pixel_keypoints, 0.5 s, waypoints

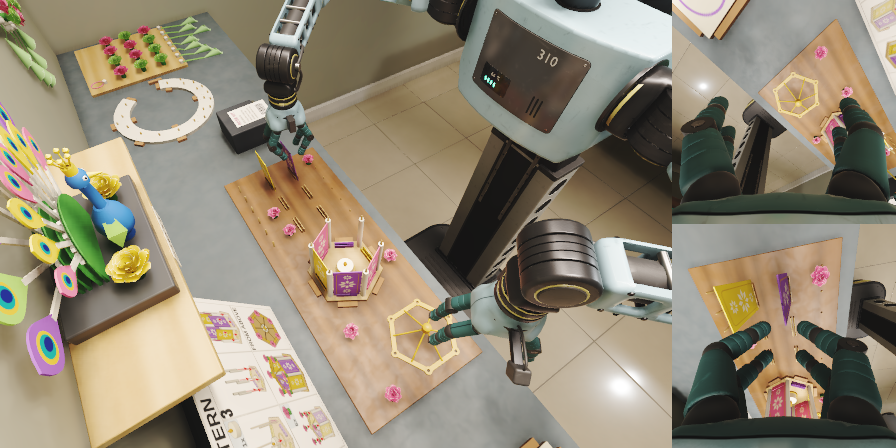R -112 -184 894, 0 56 83, 92 -33 22, 26, tips 18 -21 131, 19 21 131, -19 21 131, -19 -21 131. L 212 161 541, 0 56 83, -98 -15 10, 112, tips 19 66 131, 19 -66 131, -19 -66 131, -19 66 131. Base. Camera 789, 0 -56 -83

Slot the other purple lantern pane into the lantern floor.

R444325558441389550459377555t500500500i500501500m500500500r500499500 L676617500598651500689675500
